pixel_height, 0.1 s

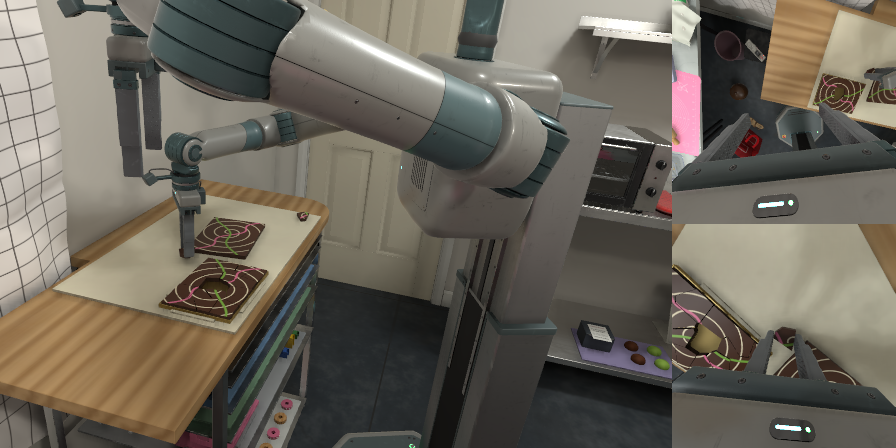R -324 589 1116, 0 100 0, -42 0 91, 38. L -265 222 708, 0 100 0, -14 0 99, 128. Base. Camera 634, 4 40 92, 100 -10 0

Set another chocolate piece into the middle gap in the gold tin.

R189244060500474500496 L143153413 B500500500
